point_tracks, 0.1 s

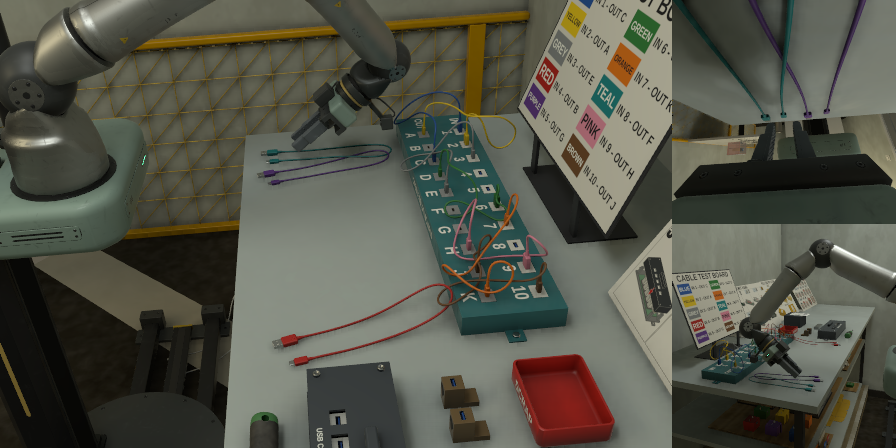R -69 -158 1350, -74 60 32, 8 55 -83, 25. Camera 656, -5 -83 -55
0: (345.5, 97.5, 1.311)
1: (297.9, 133.8, 1.368)
2: (298.8, 144.6, 1.331)

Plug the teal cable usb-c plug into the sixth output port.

0: (336.3, 104.0, 1.318)
1: (287.5, 138.5, 1.373)
2: (288.4, 149.4, 1.336)
